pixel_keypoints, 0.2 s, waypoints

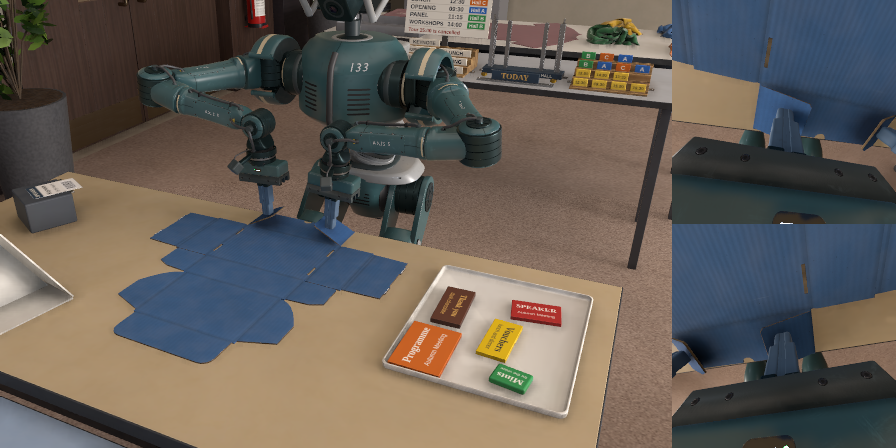R -163 -36 1566, 6 91 42, -90 -14 42, 0. L -13 -3 1501, -8 88 47, -90 -26 35, 0. Base. Camera 709, -1 -89 -45

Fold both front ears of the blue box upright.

R429417503438489503431487503 L494436508487505508494508508
